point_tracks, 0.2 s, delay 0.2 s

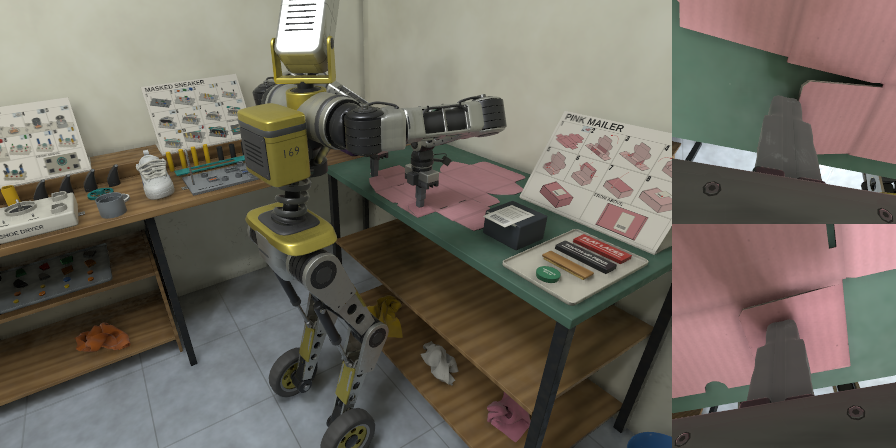R 274 -68 1375, 6 87 48, 49 40 -78, 0. L 143 -188 1572, 5 87 50, 49 41 -77, 0. Base. Camera 642, -6 -87 -48
0: (420.7, 167.4, 1.317)
1: (417.2, 200.9, 1.383)
2: (421.2, 203.1, 1.368)
10: (373.3, 141.3, 1.513)
11: (374.9, 173.3, 1.565)
12: (371.9, 171.6, 1.580)
base: (0.000, 0.000, 0.000)

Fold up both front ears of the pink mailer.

0: (420.8, 169.4, 1.321)
1: (417.2, 202.7, 1.387)
2: (421.2, 205.0, 1.371)
10: (380.1, 135.5, 1.464)
11: (381.8, 168.8, 1.514)
12: (378.6, 167.1, 1.530)
